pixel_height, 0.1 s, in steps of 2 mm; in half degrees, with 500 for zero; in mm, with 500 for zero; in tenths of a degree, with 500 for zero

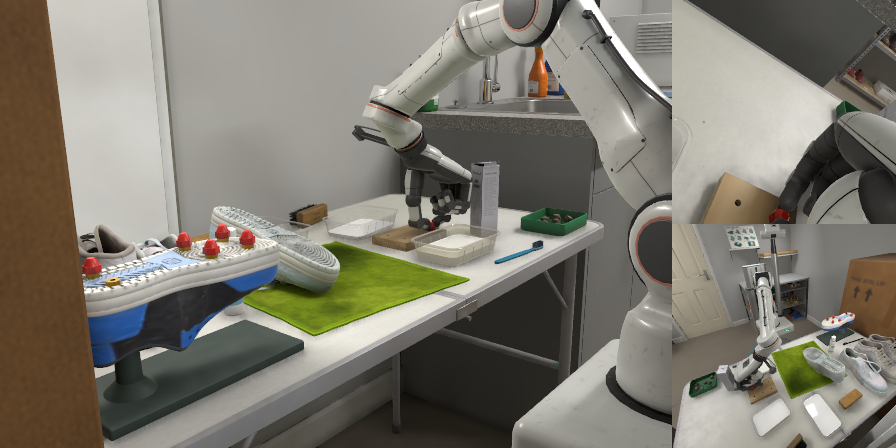R 193 352 1328, 0 100 0, 81 0 59, 2, tips 25 49 155, 26 81 157, 9 62 105, -14 57 93, -31 56 83. Base. Camera 1072, -1 24 97, 100 3 0

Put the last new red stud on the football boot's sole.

R432228360500500500498t500506498i500495498m500499496r500500497l501501496 B500500500
